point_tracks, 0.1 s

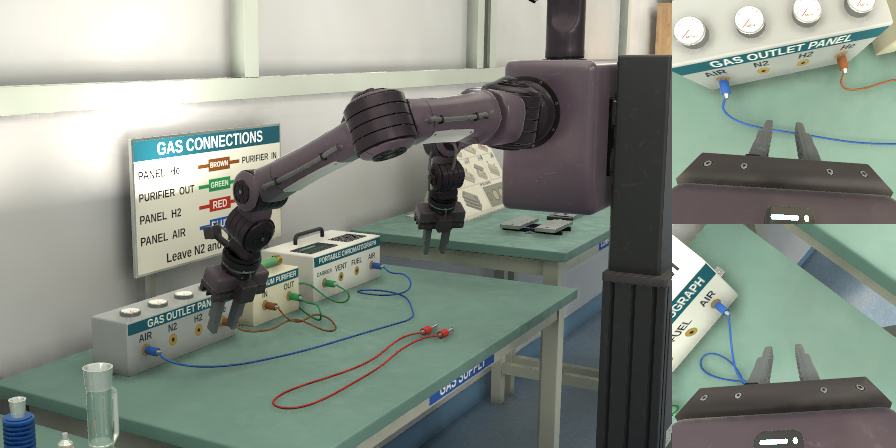R 238 59 2344, -8 82 57, 98 -4 21, 31. L -205 180 1749, -28 84 47, 76 -11 64, 31. Base. Camera 1307, 0 -98 -17
0: (440.2, 206.1, 2.276)
1: (422.8, 247.7, 2.339)
2: (443.1, 246.7, 2.349)
10: (237.2, 268.2, 1.693)
11: (233.6, 319.8, 1.766)
12: (210.1, 324.8, 1.733)
base: (0.000, 0.000, 0.000)

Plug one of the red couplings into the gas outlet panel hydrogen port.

0: (440.2, 206.3, 2.276)
1: (422.9, 247.9, 2.339)
2: (443.2, 246.9, 2.349)
10: (264.6, 265.6, 1.717)
11: (266.5, 316.2, 1.792)
12: (241.2, 320.1, 1.767)
